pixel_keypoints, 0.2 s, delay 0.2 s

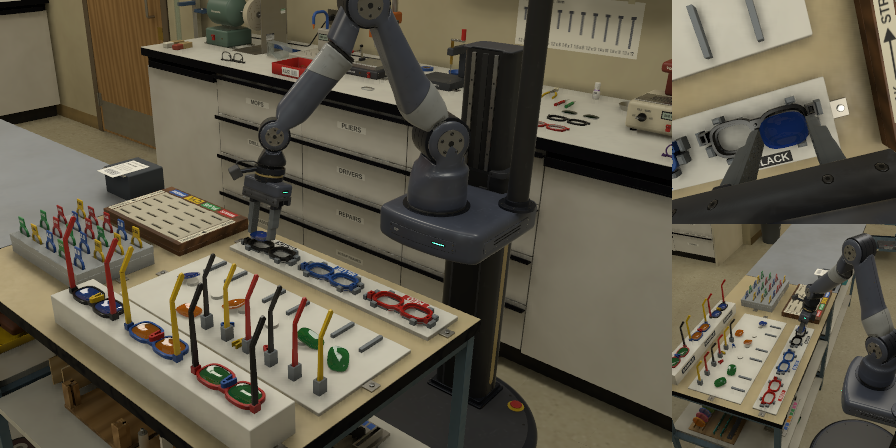R -168 16 1645, -15 96 26, -74 -28 61, 51. Base. Camera 730, 1 -91 -41

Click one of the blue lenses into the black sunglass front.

R431440502435522504416511501
